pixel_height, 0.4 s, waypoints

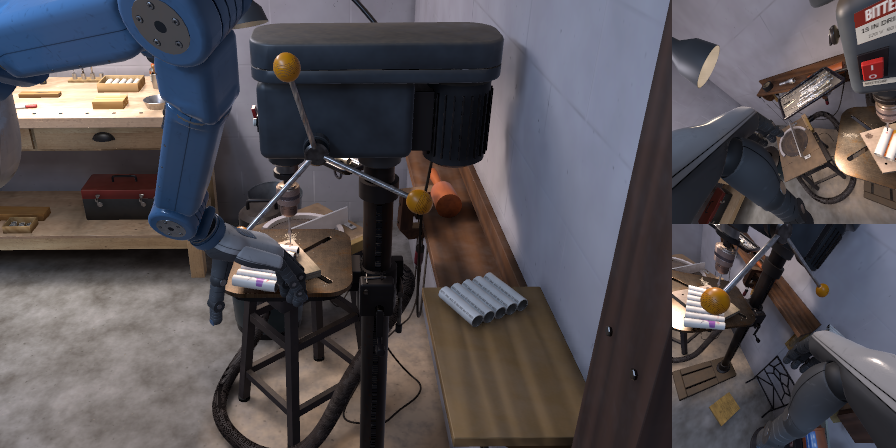R -161 755 1070, 0 100 0, 85 0 53, 127, tips 21 -7 177, 30 140 178, 6 141 178, -18 141 173, -40 141 149. L -359 594 1658, 0 100 0, -70 0 -71, 136, tips 21 16 175, 30 -149 177, 6 -149 178, -18 -150 173, -40 -147 146. Camera 934, 0 48 88, 100 1 0

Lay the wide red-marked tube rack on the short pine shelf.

R215308096500521499501t500500500i500500500m500500500r500500500 L193113340
